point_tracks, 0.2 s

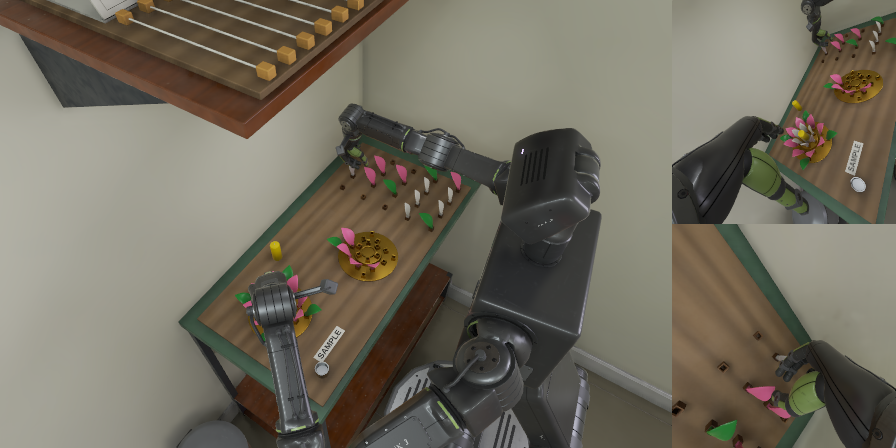R 85 -203 1572, 60 52 61, -71 -1 71, 20, tips 15 29 125, 24 64 126, 6 64 125, -10 40 66, -22 39 60. L -113 178 996, 4 63 78, 31 73 -61, 96, tips 15 12 123, 21 -106 124, 4 -106 125, -13 -107 122, -28 -104 102. Base. Camera 1192, -4 -63 -78
0: (339.1, 140.5, 1.499)
1: (364.7, 162.4, 1.558)
2: (355.8, 163.3, 1.586)
3: (0.015, 0.029, 0.125)
4: (0.024, 0.064, 0.126)
5: (0.006, 0.064, 0.125)
6: (-0.010, 0.040, 0.066)
7: (-0.022, 0.039, 0.060)
10: (273.9, 276.0, 0.903)
11: (289.0, 330.0, 0.961)
12: (275.7, 284.4, 1.031)
13: (0.015, 0.012, 0.123)
14: (0.021, -0.106, 0.124)
15: (0.004, -0.106, 0.125)
16: (-0.013, -0.107, 0.122)
17: (-0.028, -0.104, 0.102)
base: (0.000, 0.000, 0.000)

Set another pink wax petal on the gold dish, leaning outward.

0: (338.9, 140.3, 1.498)
1: (364.4, 162.2, 1.557)
2: (355.6, 163.1, 1.585)
4: (0.023, 0.064, 0.126)
6: (-0.010, 0.041, 0.065)
7: (-0.021, 0.039, 0.059)
